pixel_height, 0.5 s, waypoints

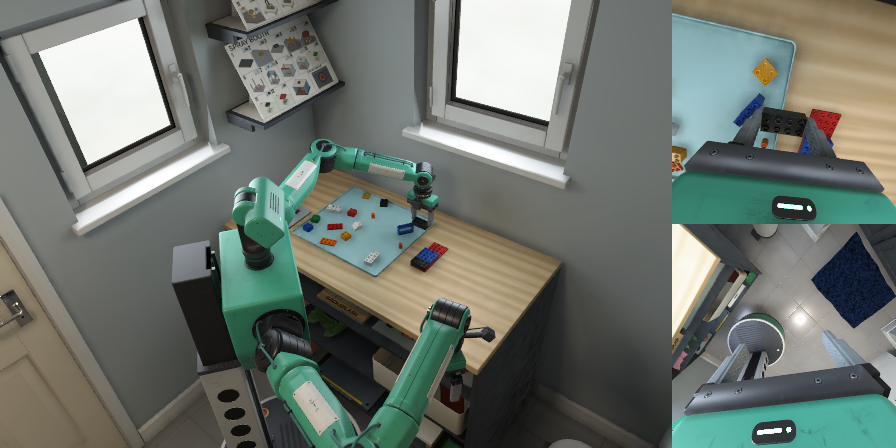R 171 1103 778, 0 100 0, 20 0 -98, 110. L 224 1288 1621, -1 100 0, 76 1 -65, 62. Base. Camera 1374, -5 62 78, 100 8 0

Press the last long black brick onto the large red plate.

R445375271500500500500 L434238066499501500487 B500500500
